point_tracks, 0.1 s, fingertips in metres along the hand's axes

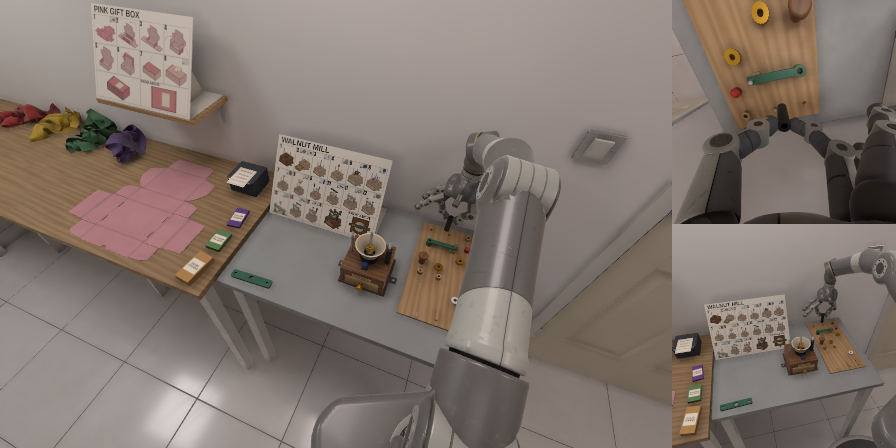R 391 -27 1079, -4 65 76, -81 -46 35, 12, tips 0 -19 176, 30 112 167, 0 17 178, -30 112 167. Base. Camera 900, 0 -67 -74
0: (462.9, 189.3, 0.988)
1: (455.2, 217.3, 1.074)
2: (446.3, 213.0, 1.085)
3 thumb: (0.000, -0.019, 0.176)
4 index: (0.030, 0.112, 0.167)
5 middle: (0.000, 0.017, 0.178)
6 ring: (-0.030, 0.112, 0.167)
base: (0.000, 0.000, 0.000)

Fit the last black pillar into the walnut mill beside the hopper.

0: (452.6, 187.1, 0.961)
1: (444.0, 215.2, 1.048)
2: (438.8, 212.0, 1.057)
3 thumb: (0.000, -0.009, 0.173)
4 index: (0.030, 0.104, 0.172)
5 middle: (0.000, 0.002, 0.172)
6 ring: (-0.030, 0.104, 0.172)
